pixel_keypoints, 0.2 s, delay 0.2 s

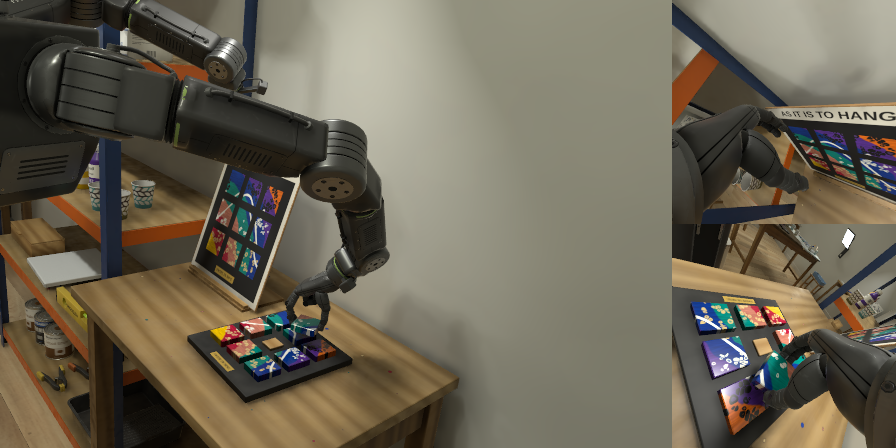R -57 197 1100, -11 94 32, -94 -21 27, 45, tips 13 11 105, 20 69 105, 5 69 105, -8 35 47, -18 35 43. L -231 -193 1247, -11 94 31, 2 32 -95, 65, tips 12 0 105, 20 -78 105, 5 -78 105, -8 -34 55, -18 -33 50. Base. Camera 607, 11 -94 -31

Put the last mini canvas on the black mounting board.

R454564492460644509436647475t501515498i499492499m500493499r499501500l500500500 L401292500395377503401368497t500500500i500500500m500500500r500500499l500500500 B500500500
